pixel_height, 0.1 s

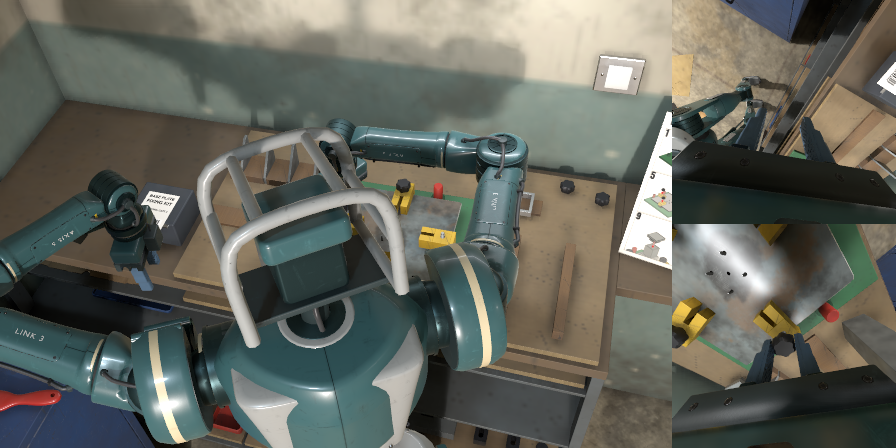R -98 1163 1045, -8 99 8, -73 0 -68, 29. L -435 1058 825, 0 100 0, 5 0 100, 48. Base. Camera 1280, -7 76 65, 100 9 0

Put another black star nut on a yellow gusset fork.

R339208111500500500471 L149271221 B500500500
